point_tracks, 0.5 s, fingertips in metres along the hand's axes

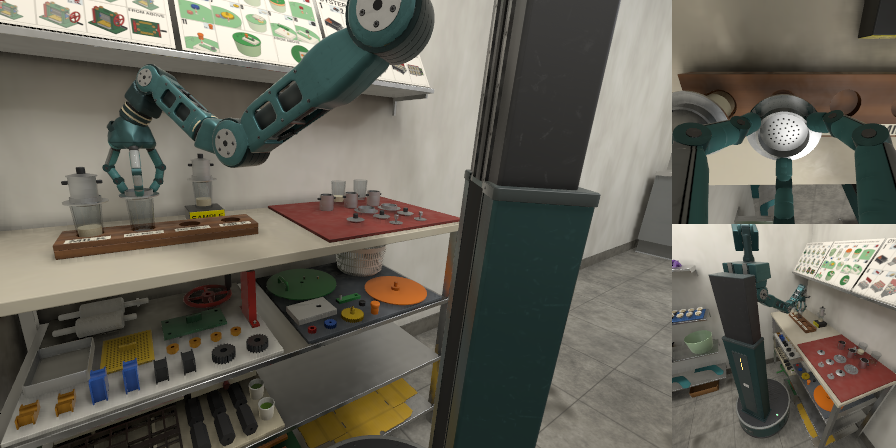R -469 -85 769, -3 96 27, 100 2 3, 52, tips 0 -35 152, 30 17 152, -29 17 152. Base. Camera 266, 3 -96 -26
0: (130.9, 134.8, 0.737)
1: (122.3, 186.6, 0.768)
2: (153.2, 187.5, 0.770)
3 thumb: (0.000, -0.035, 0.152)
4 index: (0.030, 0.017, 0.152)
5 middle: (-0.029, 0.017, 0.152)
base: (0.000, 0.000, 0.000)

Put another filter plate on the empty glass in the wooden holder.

0: (131.4, 139.1, 0.739)
1: (121.4, 190.6, 0.770)
2: (155.1, 191.5, 0.773)
3 thumb: (0.000, -0.039, 0.152)
4 index: (0.033, 0.019, 0.152)
5 middle: (-0.032, 0.019, 0.152)
